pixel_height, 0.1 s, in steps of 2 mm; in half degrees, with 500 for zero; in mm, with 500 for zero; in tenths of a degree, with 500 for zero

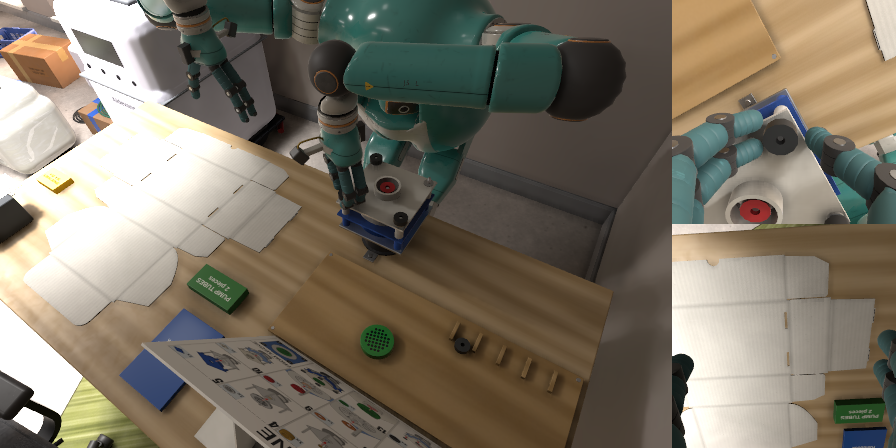R -262 449 709, 0 100 0, 83 0 -56, 126, tips 0 -75 146, 12 74 147, -12 74 147. L -21 517 510, 0 100 0, -43 0 90, 30, tips 0 24 146, 12 -23 146, -12 -23 147. Base. Camera 1406, -5 77 64, 100 7 0

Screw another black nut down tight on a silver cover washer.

L342190445500447500490t500496500i500504500m500506500 B500500500
